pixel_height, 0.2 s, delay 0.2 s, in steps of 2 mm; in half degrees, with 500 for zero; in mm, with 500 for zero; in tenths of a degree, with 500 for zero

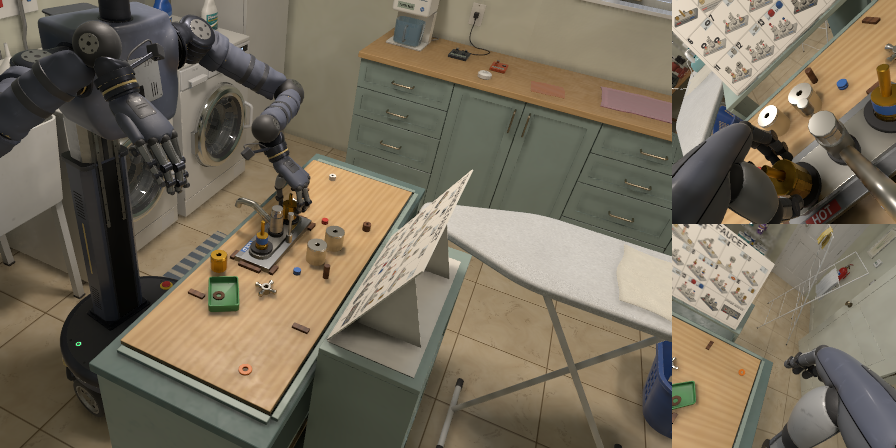R -250 516 826, 0 100 0, 83 0 -55, 96, tips 15 -12 123, 21 106 124, 4 106 125, -13 107 122, -28 104 102. L -23 841 1231, 0 100 0, -87 0 50, 38, tips 15 -20 124, 24 -73 125, 6 -73 126, -10 -43 56, -22 -42 51. Base. Camera 1774, 7 58 81, 99 -12 0

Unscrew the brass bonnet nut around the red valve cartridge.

R158169629 L289205467500588501507t500503500i500496500m501496500r500503508l500502505 B500500500
